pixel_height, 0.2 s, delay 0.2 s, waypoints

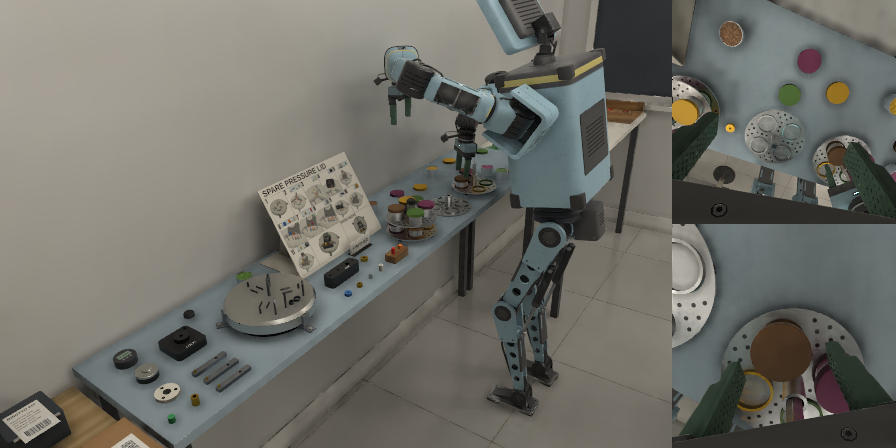R 448 813 2128, -9 100 -1, -17 -1 99, 72. L 201 558 2050, 0 100 0, 52 0 86, 110. Base. Camera 895, -3 43 90, 100 7 0

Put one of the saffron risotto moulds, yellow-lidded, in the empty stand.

R459154130500513499500 L400116337500501500500 B500499500
